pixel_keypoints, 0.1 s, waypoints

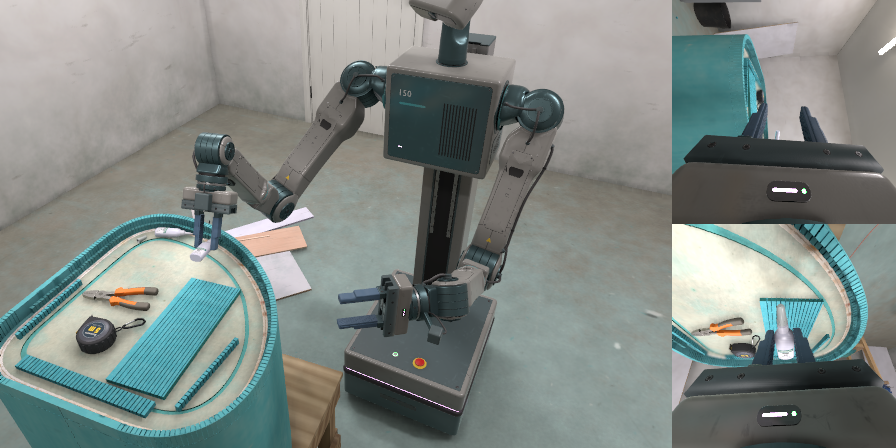R -288 43 1138, -11 99 10, 98 13 -17, 27. L 16 160 942, -97 8 -22, 4 -88 -47, 46. Camera 1700, -1 -81 -58

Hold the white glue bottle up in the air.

R402469459393552454402553458 L567619500507608501505651501
